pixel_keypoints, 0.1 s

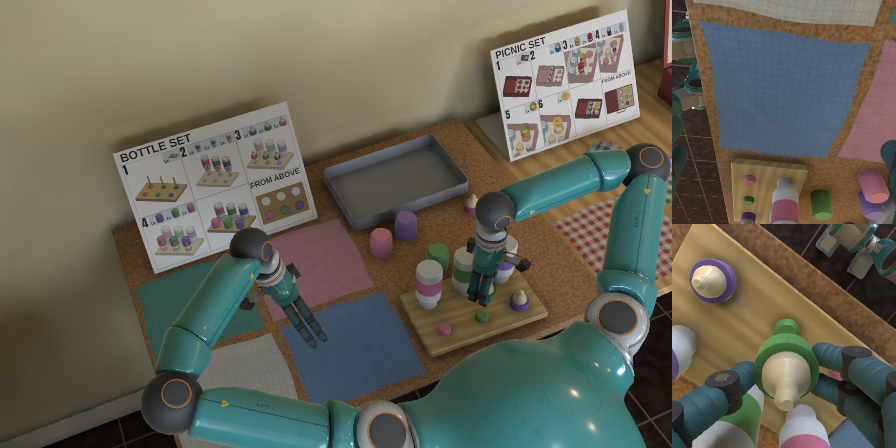R 311 134 1612, 7 68 73, -49 66 -57, 33, tips 0 -25 145, 12 26 146, -12 24 146. L -68 169 1509, 33 55 77, -42 -64 64, 126, tips 0 75 145, 12 -74 147, -12 -74 147. Base. Camera 1405, -6 -68 -73

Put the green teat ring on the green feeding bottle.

R652544506650590503643609508t500512496i500489497m500492498 L440583500 B500500500
